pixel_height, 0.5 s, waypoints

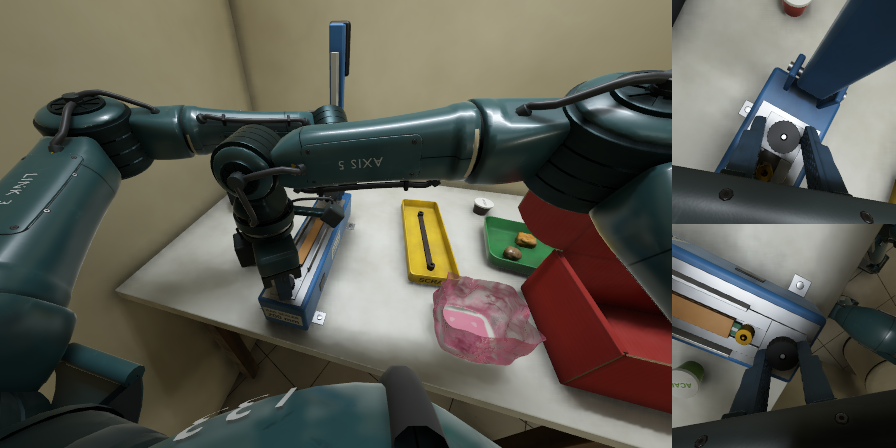R -87 308 215, -1 100 0, 40 0 -92, 26. L -14 304 472, -2 88 47, 100 1 3, 35. Base. Head 14 40. Camera 403, 0 65 76, 100 0 0

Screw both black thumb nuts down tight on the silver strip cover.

R281282094500500500490 L330194097500529499484 B500500500 E500499
